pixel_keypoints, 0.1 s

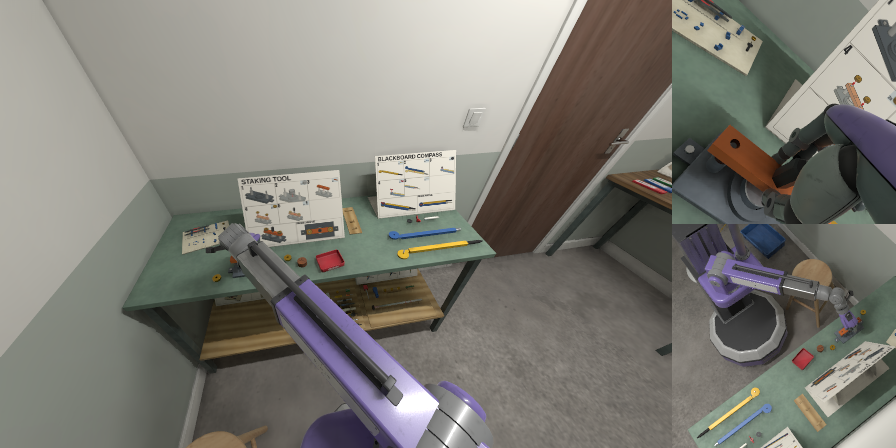R -330 120 883, 0 75 66, -19 -65 74, 21, tips 15 29 122, 24 65 123, 6 65 123, -8 29 64, -17 31 56. Base. Head -10 41. Camera 1544, 0 -75 -66

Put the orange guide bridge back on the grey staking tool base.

R405511502413549508413542495t502520492i499488497m500490496r500500499l500500501 B500500500
